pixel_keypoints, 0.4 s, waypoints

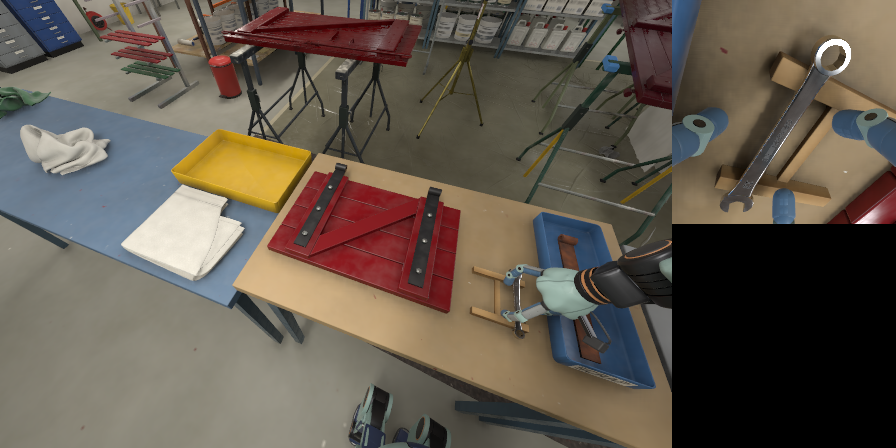R 418 176 552, -17 43 89, -90 -43 4, 78, tips 0 -52 146, 41 22 146, -37 21 146. Base. Camera 582, 0 -58 -81

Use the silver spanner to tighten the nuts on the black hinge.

R765592359718624388678596387t500508500i498499500m499501500 B500500500
